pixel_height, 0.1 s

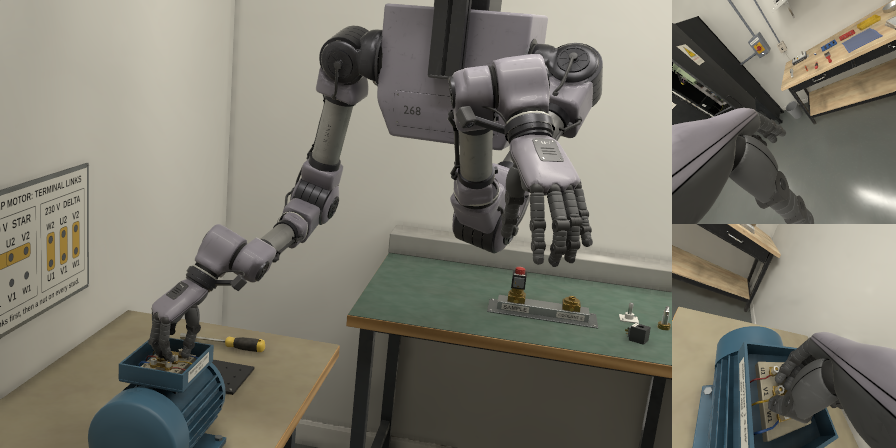R -257 670 1484, 0 100 0, -77 0 -63, 18, tips 16 28 125, 22 62 126, 5 61 125, -11 40 66, -27 38 60. L 271 284 1053, 0 100 0, -24 0 97, 96, tips 15 12 123, 26 -105 124, 5 -106 125, -16 -106 122, -40 -102 103. Base. Camera 883, 2 26 97, 100 -7 0

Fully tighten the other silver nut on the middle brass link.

R175351216500500500496t499504500i500500500m500500499r500499499l500500500 L525241599 B500500500
